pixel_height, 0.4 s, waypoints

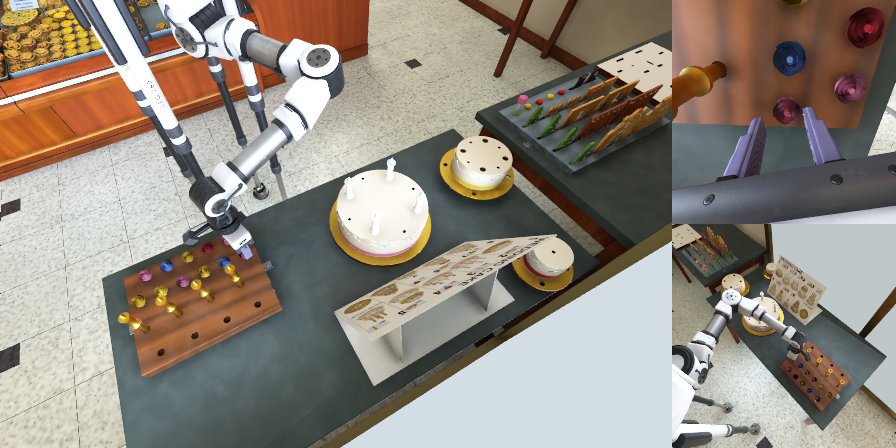R -268 746 412, 1 100 2, -69 0 73, 40. Base. Camera 825, -3 84 54, 100 3 0

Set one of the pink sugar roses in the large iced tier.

R243252051500500500497 B500500500
